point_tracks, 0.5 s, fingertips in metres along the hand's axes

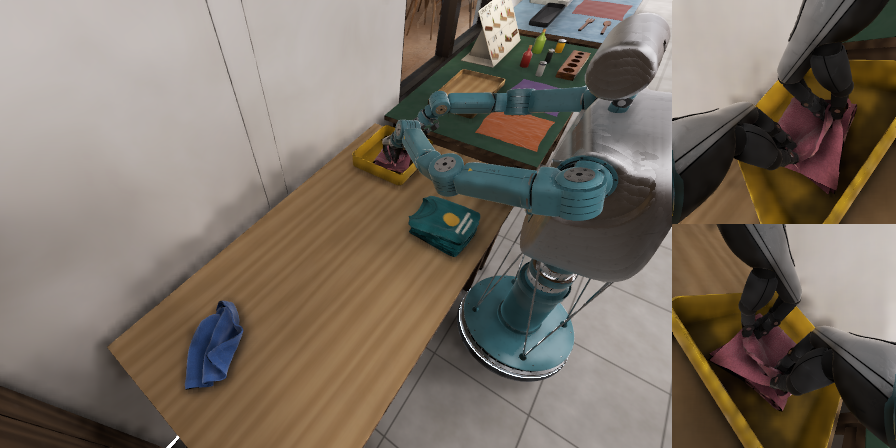R 290 -306 1401, 7 74 67, -94 -18 30, 0, tips 15 37 125, 21 51 126, 4 50 125. L 228 -261 1365, 17 63 76, 56 57 -60, 0, tips 16 -37 126, 23 -52 126, 4 -50 126. Base. Camera 1719, -7 -66 -75
0: (407.7, 121.0, 1.320)
1: (408.0, 148.7, 1.398)
2: (403.2, 148.1, 1.404)
3 thumb: (0.015, 0.037, 0.125)
4 index: (0.021, 0.051, 0.126)
5 middle: (0.004, 0.050, 0.125)
10: (390.8, 132.8, 1.274)
11: (393.8, 158.9, 1.359)
12: (390.5, 156.6, 1.371)
13 thumb: (0.016, -0.037, 0.126)
14 index: (0.023, -0.052, 0.126)
15 middle: (0.004, -0.050, 0.126)
base: (0.000, 0.000, 0.000)

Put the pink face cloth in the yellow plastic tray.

0: (409.7, 121.1, 1.315)
1: (411.1, 149.1, 1.390)
2: (406.1, 148.7, 1.397)
3 thumb: (0.016, 0.054, 0.120)
4 index: (0.021, 0.041, 0.122)
5 middle: (0.004, 0.046, 0.123)
10: (392.8, 133.7, 1.270)
11: (396.6, 160.1, 1.352)
12: (393.3, 158.0, 1.365)
13 thumb: (0.017, -0.054, 0.120)
14 index: (0.020, -0.041, 0.122)
15 middle: (0.005, -0.045, 0.123)
